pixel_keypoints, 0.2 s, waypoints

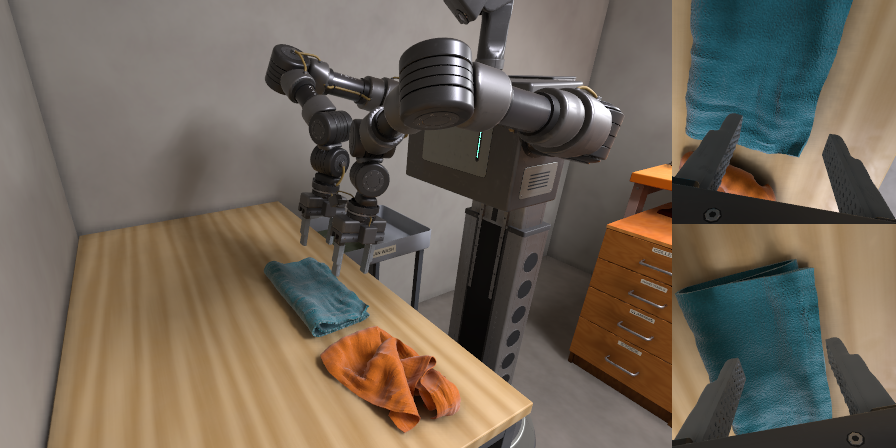R -49 41 972, -17 94 30, 85 -1 52, 65. L 33 99 835, -17 94 30, 86 -1 51, 65. Base. Camera 1320, 0 -92 -39

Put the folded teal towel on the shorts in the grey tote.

R487461503467528505493526500 L524495503528569501498573505 B500500500
